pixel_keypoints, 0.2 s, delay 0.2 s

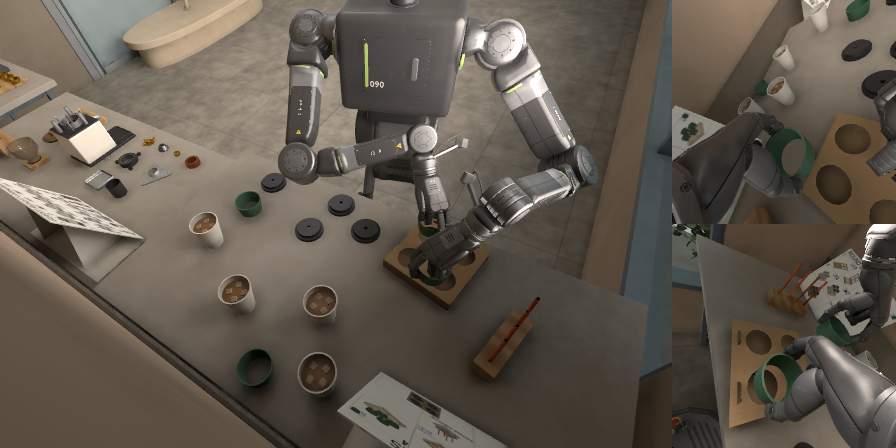R 260 -10 934, 9 62 78, 23 75 -62, 71, tips 15 3 124, 24 90 125, 6 89 125, -10 41 64, -21 39 58. L 222 95 795, 9 62 78, 97 -24 8, 71, tips 15 -5 124, 24 -91 125, 6 -91 126, -10 -41 65, -21 -39 58. Base. Camera 847, -9 -62 -78

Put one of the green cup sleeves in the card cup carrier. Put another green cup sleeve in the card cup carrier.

R601461533588489526600523533t500502500i500500500m500498500r500500500l500500500 L604514500614554499579568500t500498500i500501500m500500500r500500499l500500500 B500500500
